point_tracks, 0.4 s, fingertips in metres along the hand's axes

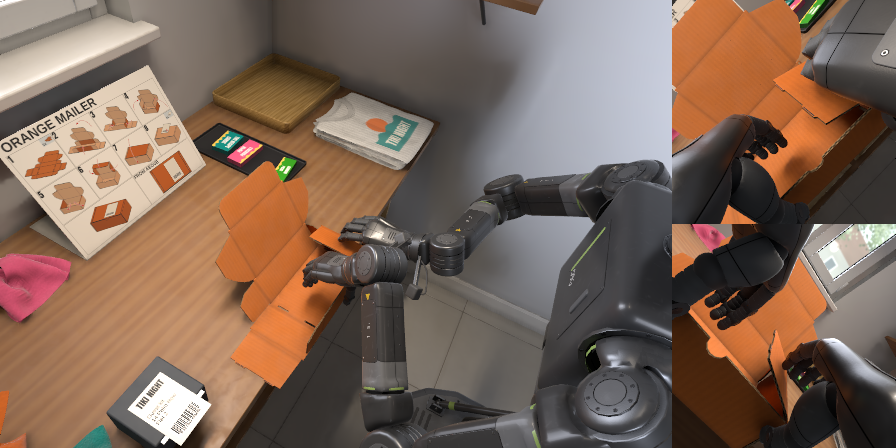R 52 57 1025, -44 23 87, -78 -58 -24, 68, tips 15 6 124, 21 92 125, 4 86 125, -12 83 122, -27 85 109. L -7 140 952, -10 68 73, 73 55 -41, 69, tips 15 -5 125, 21 -90 126, 4 -90 126, -12 -89 122, -27 -89 109. Base. Camera 856, 10 -68 -73
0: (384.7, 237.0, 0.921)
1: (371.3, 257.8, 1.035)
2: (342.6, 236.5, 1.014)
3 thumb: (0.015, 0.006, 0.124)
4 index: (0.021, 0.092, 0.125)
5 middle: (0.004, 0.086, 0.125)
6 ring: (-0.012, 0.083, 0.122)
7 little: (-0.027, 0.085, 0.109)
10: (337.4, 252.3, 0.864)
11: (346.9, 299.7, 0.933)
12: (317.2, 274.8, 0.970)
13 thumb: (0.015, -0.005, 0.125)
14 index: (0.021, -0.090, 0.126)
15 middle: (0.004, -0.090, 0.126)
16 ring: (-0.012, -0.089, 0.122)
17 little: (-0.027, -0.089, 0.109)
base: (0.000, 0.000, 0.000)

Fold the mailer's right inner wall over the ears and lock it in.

0: (384.0, 237.6, 0.924)
1: (370.8, 258.1, 1.038)
2: (342.9, 238.0, 1.018)
3 thumb: (0.015, 0.008, 0.124)
4 index: (0.021, 0.088, 0.125)
7 little: (-0.028, 0.085, 0.109)
10: (318.4, 210.0, 0.822)
11: (325.7, 260.9, 0.898)
12: (296.9, 234.2, 0.929)
14 index: (0.021, -0.089, 0.126)
15 middle: (0.004, -0.089, 0.126)
16 ring: (-0.012, -0.090, 0.122)
17 little: (-0.027, -0.090, 0.109)
